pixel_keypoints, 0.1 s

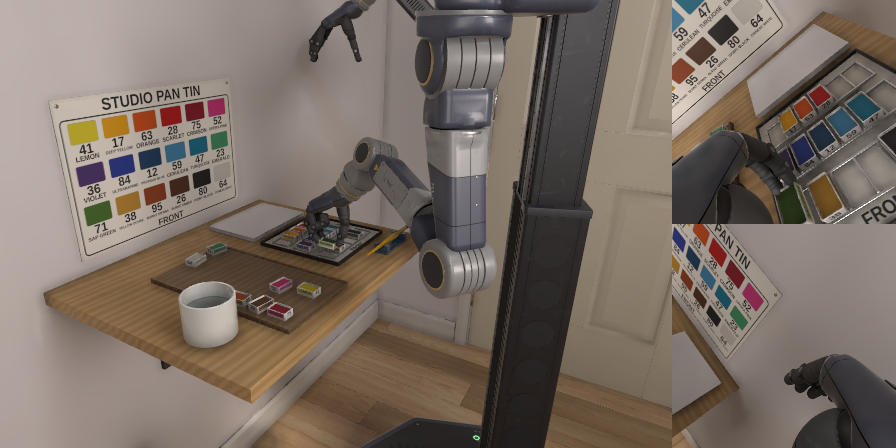R -1 -432 1303, 0 93 37, -98 -7 17, 96, tips 15 -12 123, 21 106 124, 4 106 125, -13 107 122, -28 104 102. L -16 32 1121, -2 92 38, 86 21 -47, 34, tips 15 -21 124, 24 -70 125, 6 -71 125, -10 -42 56, -22 -42 51. Base. Camera 495, 0 -93 -37

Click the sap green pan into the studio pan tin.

L491450504499529507484523500t503472491i498515496m499514495r500500500l500500500 B500500500
